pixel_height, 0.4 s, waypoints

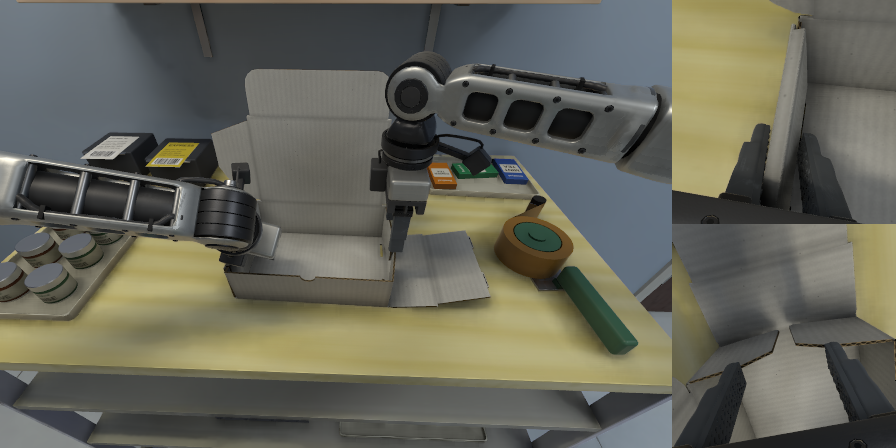R 91 311 347, 0 100 1, -8 1 -100, 62. L -156 377 378, -16 79 60, 96 26 -9, 23. Base. Head 0 41. Camera 408, 0 66 75, 100 0 0

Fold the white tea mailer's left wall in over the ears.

R391237074500500500487 L245248015503497505496 B500500500
